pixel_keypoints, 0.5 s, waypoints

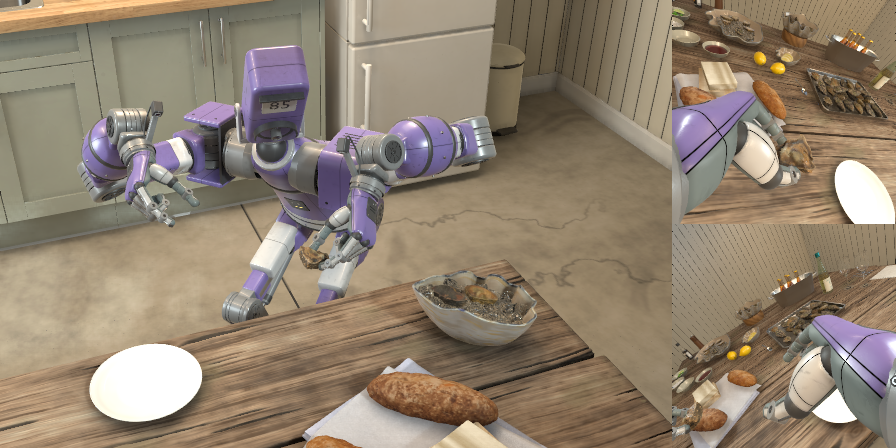R -277 -24 1530, 78 63 -4, -41 46 -78, 41, tips 15 8 125, 15 85 126, 6 44 74, -10 40 66. L -27 57 1516, -74 66 14, -43 -63 65, 18, tips 15 -23 124, 16 -67 125, 7 -45 63, -11 -43 56. Camera 1099, 0 -84 -54

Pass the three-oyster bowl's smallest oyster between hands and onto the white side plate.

R299426472361480483342507478t500500500i500500500m500500500r500500500 L486487471433537485433549489t501485497i502514496m500500500r500500500
